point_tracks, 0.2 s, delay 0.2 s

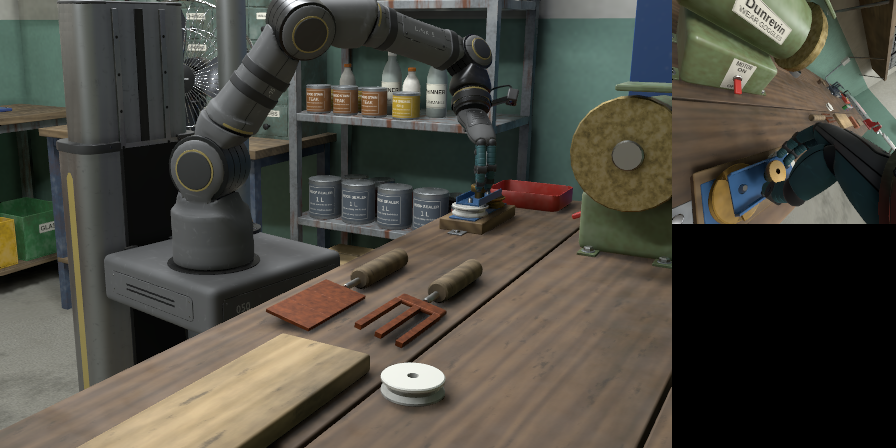R 235 -69 1269, 1 97 25, -1 25 -97, 34, tips 13 16 104, 18 63 105, 4 62 105. Base. Camera 312, 0 -97 -25
0: (484.1, 104.7, 1.239)
1: (478.4, 176.5, 1.295)
2: (484.2, 183.2, 1.243)
3: (0.013, 0.016, 0.104)
4: (0.018, 0.063, 0.105)
5: (0.004, 0.062, 0.105)
base: (0.000, 0.000, 0.000)

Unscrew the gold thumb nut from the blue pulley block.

0: (483.9, 106.7, 1.239)
1: (485.7, 178.9, 1.292)
2: (475.0, 184.7, 1.246)
3: (0.013, 0.015, 0.105)
